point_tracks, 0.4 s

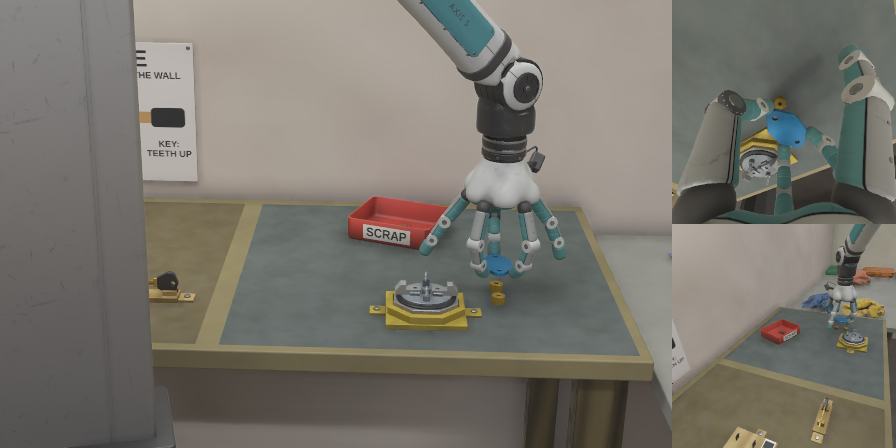R 223 49 1553, -1 94 35, -2 35 -94, 54, tips 0 -33 146, 91 -30 144, 21 29 146, -21 29 147, -97 -31 142. Camera 647, 1 -94 -35
0: (501.2, 176.2, 1.510)
1: (492.9, 248.5, 1.587)
2: (499.1, 268.9, 1.518)
3: (0.000, -0.033, 0.146)
4: (0.091, -0.030, 0.144)
5: (0.021, 0.029, 0.146)
6: (-0.021, 0.029, 0.147)
7: (-0.097, -0.031, 0.142)

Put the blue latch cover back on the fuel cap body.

0: (463.2, 161.5, 1.471)
1: (457.6, 238.3, 1.541)
2: (460.4, 254.5, 1.486)
3: (0.000, -0.025, 0.143)
4: (0.090, -0.029, 0.145)
5: (0.016, 0.023, 0.144)
6: (-0.015, 0.023, 0.144)
7: (-0.096, -0.031, 0.142)
